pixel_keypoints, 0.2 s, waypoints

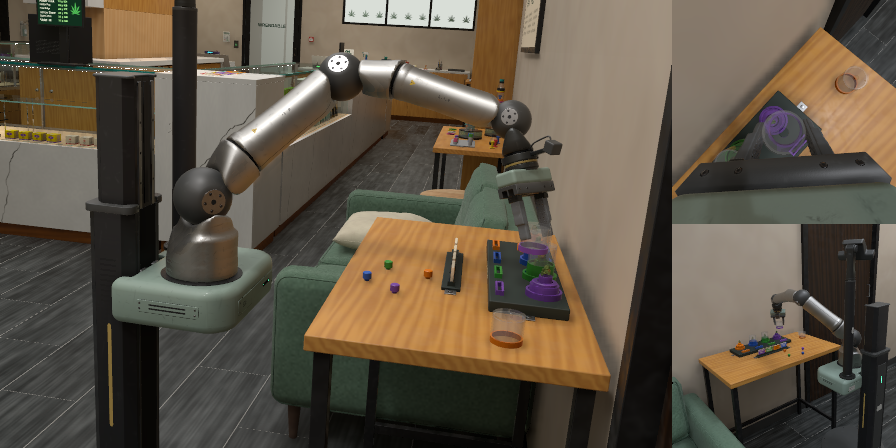R 384 15 1379, 19 98 -10, -81 9 -58, 54. Base. Camera 488, 6 -97 -25

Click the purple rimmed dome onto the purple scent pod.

R698425503723512500702518505 B500500500
